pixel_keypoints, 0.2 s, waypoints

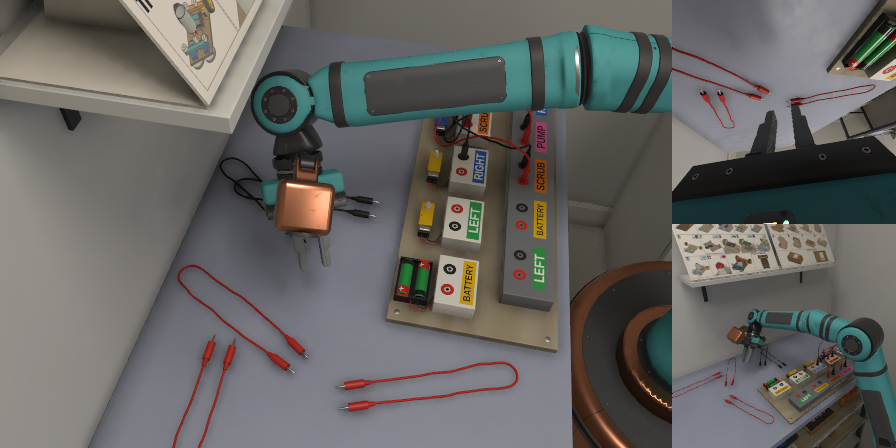R -31 50 906, 15 96 24, 97 -19 15, 22. Camera 852, 0 -63 -78

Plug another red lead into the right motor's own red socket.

R415486501439609487464589497
